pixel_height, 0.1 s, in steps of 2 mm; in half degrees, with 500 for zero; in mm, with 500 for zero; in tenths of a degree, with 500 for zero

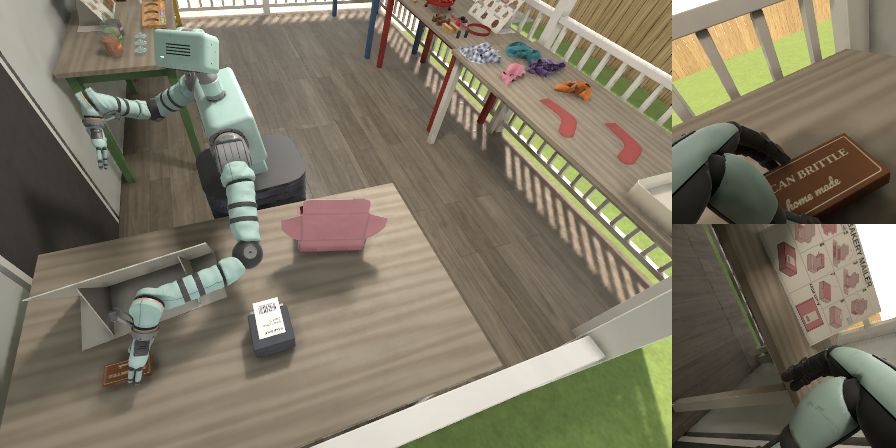R -805 890 942, -28 95 -14, 44 0 -90, 78, tips 13 -6 104, 18 85 106, 4 84 105. L -487 1004 240, -43 89 -14, -30 0 95, 51, tips 13 -9 105, 18 -72 105, 4 -73 105. Base. Camera 1839, 6 79 61, 100 -7 0

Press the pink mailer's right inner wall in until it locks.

R102158475t500500500i500500500m500500500 L130365425500500500485t502481498i500516498m500503500 B500500500
